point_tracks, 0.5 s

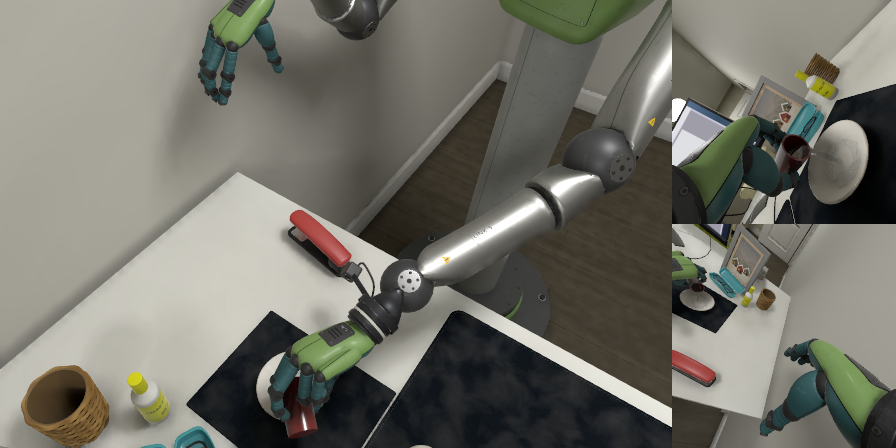R -138 -229 820, 0 65 76, -71 54 -46, 96, tips 15 -12 123, 21 106 124, 4 106 125, -13 107 122, -28 104 102. L -52 248 698, -30 93 21, 81 13 58, 35, tips 16 -19 125, 24 -69 125, 6 -69 125, -10 -43 56, -22 -42 51. Camera 765, 0 -65 -76
0: (238.5, 7.5, 0.728)
1: (276.4, 65.6, 0.847)
2: (219.7, 95.3, 0.793)
3: (0.015, -0.012, 0.123)
4: (0.021, 0.106, 0.124)
5: (0.004, 0.106, 0.125)
6: (-0.013, 0.107, 0.122)
7: (-0.028, 0.104, 0.102)
10: (322.3, 326.7, 0.673)
11: (313.6, 403.5, 0.714)
12: (279.0, 406.6, 0.682)
13: (0.016, -0.019, 0.125)
14: (0.024, -0.069, 0.125)
15: (0.006, -0.069, 0.125)
16: (-0.010, -0.043, 0.056)
17: (-0.022, -0.042, 0.051)

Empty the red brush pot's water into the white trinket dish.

0: (238.5, 7.4, 0.729)
1: (276.4, 65.6, 0.847)
2: (219.6, 95.3, 0.793)
10: (316.1, 317.4, 0.689)
11: (306.5, 400.8, 0.709)
12: (279.4, 399.5, 0.691)
13: (0.016, -0.037, 0.121)
14: (0.023, -0.061, 0.123)
15: (0.006, -0.062, 0.123)
